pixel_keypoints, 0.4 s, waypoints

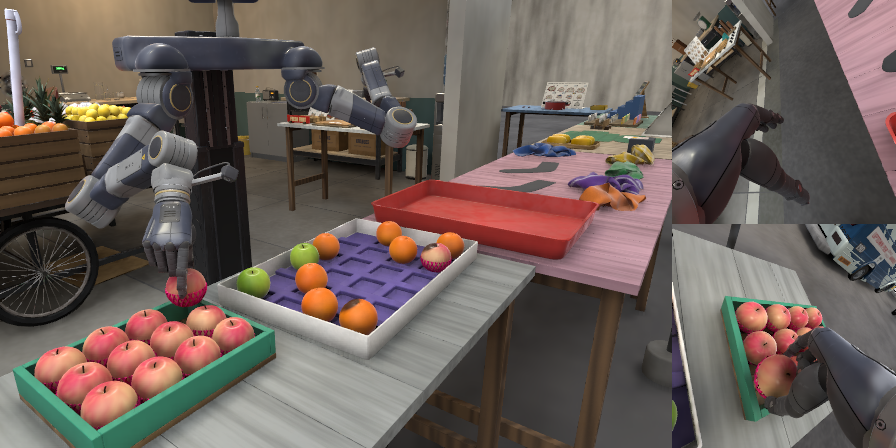R -264 99 833, 2 95 32, 15 31 -94, 41, tips 15 8 125, 15 84 126, 6 45 63, -10 42 57, -22 42 51. L 156 -367 1702, 1 95 31, -32 30 -90, 96, tips 15 12 123, 21 -106 124, 4 -106 125, -13 -107 122, -28 -104 102. Base. Camera 1257, -1 -95 -31

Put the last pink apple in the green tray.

R336511502347598493342615510t501518498i501482498m500500500r500500500l501499501 L543294500 B500500500
